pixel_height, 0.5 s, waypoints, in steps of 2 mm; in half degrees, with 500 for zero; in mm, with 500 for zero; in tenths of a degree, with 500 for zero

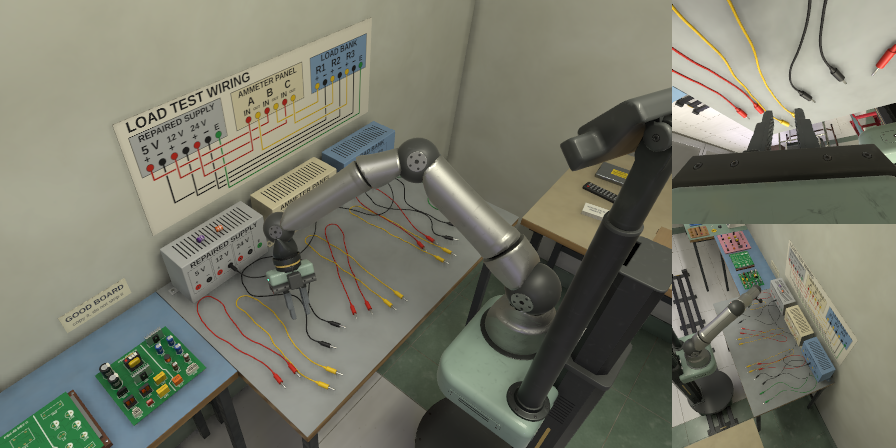R -99 974 743, 20 87 -46, 91 1 41, 26. Base. Camera 1868, -1 67 74, 100 1 0

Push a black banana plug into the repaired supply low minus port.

R315326435500419499500 B500500500
